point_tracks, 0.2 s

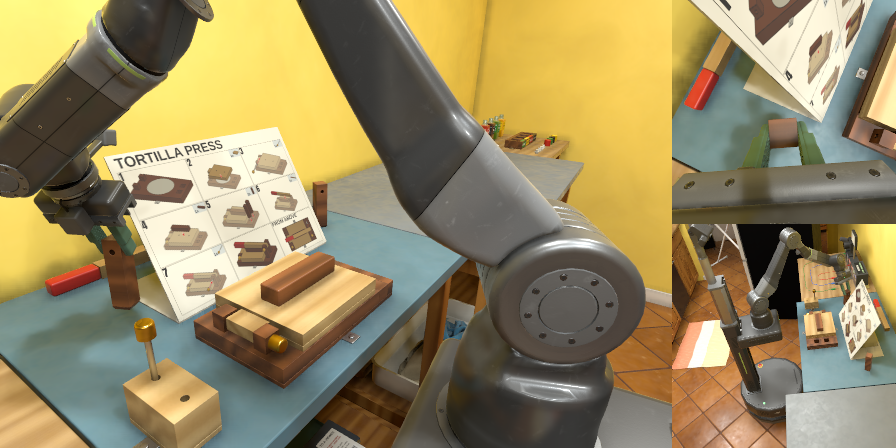R -342 34 665, 5 67 74, 99 4 -10, 29. Base. Camera 429, 2 -93 -37
0: (77.1, 188.7, 0.576)
1: (100.7, 243.9, 0.668)
2: (130.4, 245.4, 0.663)
base: (0.000, 0.000, 0.000)

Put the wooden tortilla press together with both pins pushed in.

0: (122.4, 163.5, 0.578)
1: (140.0, 229.8, 0.656)
2: (153.6, 229.3, 0.658)
